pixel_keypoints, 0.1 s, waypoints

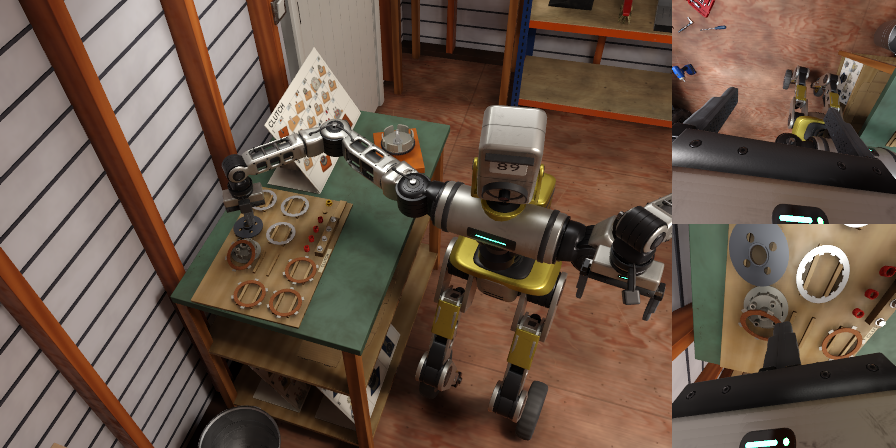R -250 -11 1908, 10 66 74, 97 -22 6, 0. L 521 146 1223, 10 66 75, -88 -30 38, 110. Base. Camera 1527, -10 -66 -75

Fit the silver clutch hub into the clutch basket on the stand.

R405453500410497500417495500 L789556500 B500500500
